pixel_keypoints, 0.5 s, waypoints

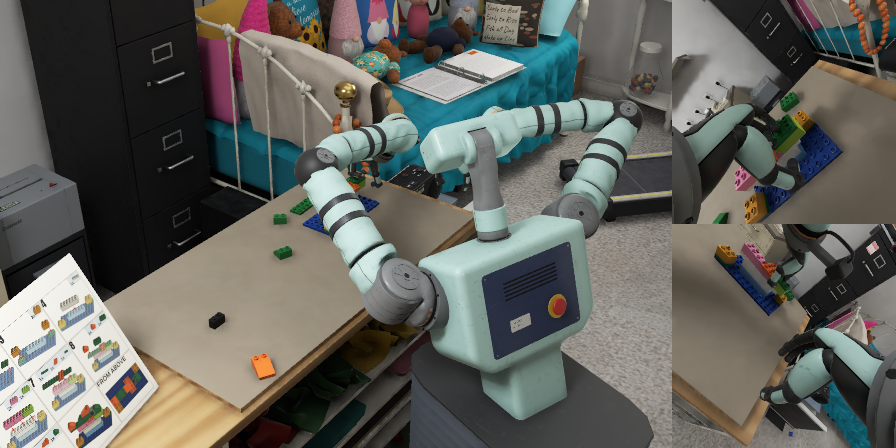R 281 -96 2044, 1 85 53, -81 -30 50, 50, tips 13 8 104, 20 71 106, 5 70 105. L 68 -99 2073, -2 84 55, 80 35 -49, 28, tips 13 -12 90, 14 -67 88, 5 -36 62. Base. Camera 1092, -1 -85 -53

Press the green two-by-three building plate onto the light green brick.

R617373502627446501600433502t500500500i500500500m500501500 L527365499531434498520428496t501489499i501510501m500500498 B500500500
